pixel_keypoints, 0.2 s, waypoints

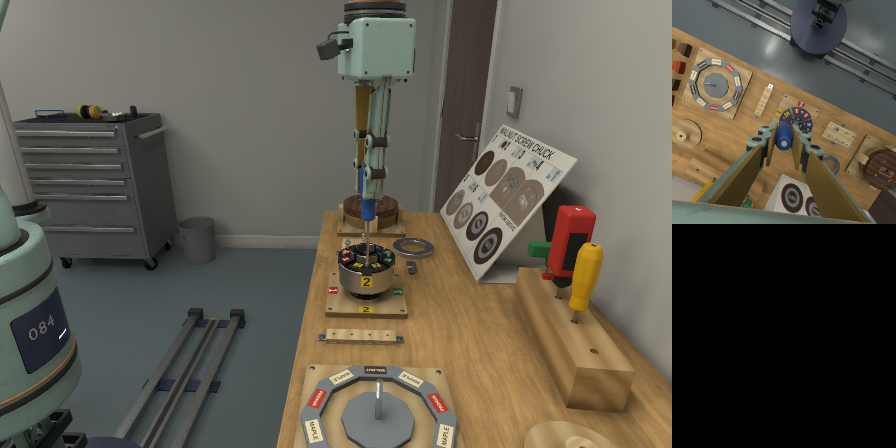R 56 -71 693, 0 93 37, -26 -36 90, 25. Camera 432, 0 -93 -38

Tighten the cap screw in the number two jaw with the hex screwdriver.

R534318496536431515528428479
